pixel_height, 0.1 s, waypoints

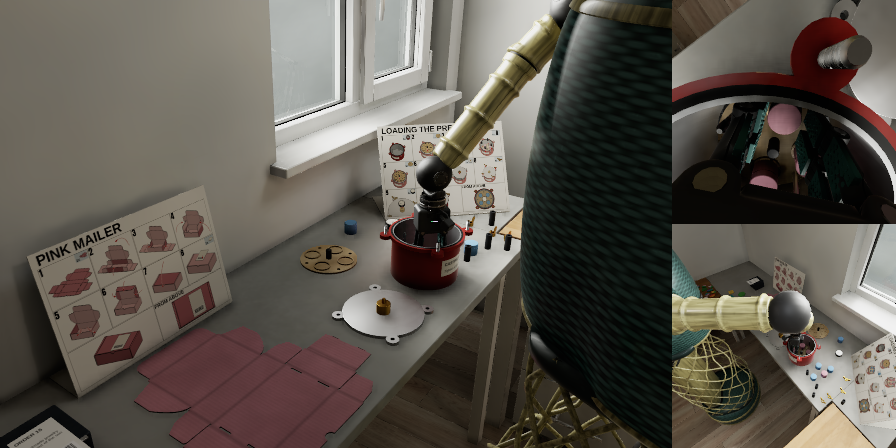R 239 742 1319, 1 100 -5, -99 1 -11, 41. Base. Camera 810, 0 44 90, 100 0 0

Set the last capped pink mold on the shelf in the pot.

R430245107500501499500 B500500500
